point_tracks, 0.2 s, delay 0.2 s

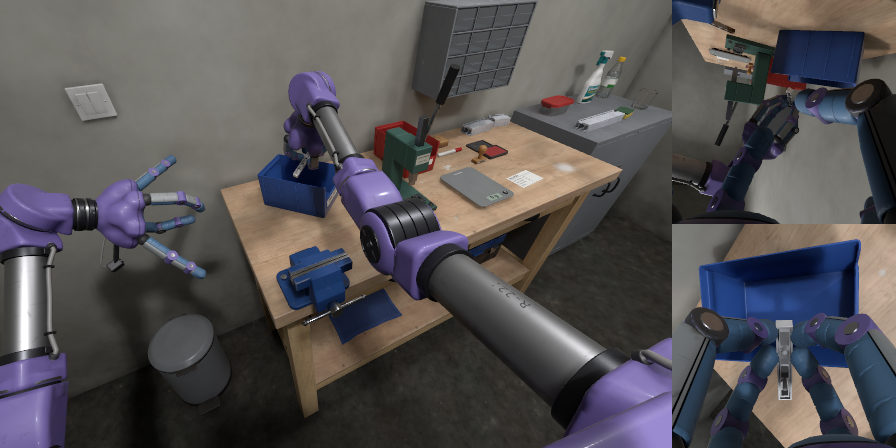R -87 -206 931, -13 30 94, 28 92 -26, 19, tips 0 -20 177, 18 3 177, 2 19 177, -18 -2 177. L -330 -24 708, 66 -3 75, -65 46 60, 35, tips 0 27 179, 146 0 158, 1 -27 178, -146 0 158. Camera 658, 0 -76 -65
0: (308.1, 131.6, 0.818)
1: (304.6, 149.1, 0.937)
2: (308.0, 160.5, 0.926)
3: (0.000, -0.020, 0.177)
4: (0.018, 0.003, 0.177)
5: (0.002, 0.019, 0.177)
6: (-0.018, -0.002, 0.177)
10: (130.7, 213.1, 0.618)
11: (186.8, 218.1, 0.724)
12: (195.8, 206.6, 0.691)
13: (0.000, 0.027, 0.179)
14: (0.146, 0.000, 0.158)
15: (0.001, -0.027, 0.178)
16: (-0.146, 0.000, 0.158)

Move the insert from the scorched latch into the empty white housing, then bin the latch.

0: (321.3, 141.4, 0.877)
1: (321.9, 153.1, 0.998)
2: (325.6, 159.3, 0.994)
3: (0.002, -0.013, 0.174)
4: (0.009, -0.008, 0.172)
5: (-0.008, 0.009, 0.172)
6: (-0.009, 0.007, 0.172)
10: (130.9, 213.0, 0.618)
11: (187.0, 218.1, 0.725)
12: (196.0, 206.5, 0.691)
13: (0.000, 0.027, 0.178)
16: (-0.145, 0.000, 0.158)
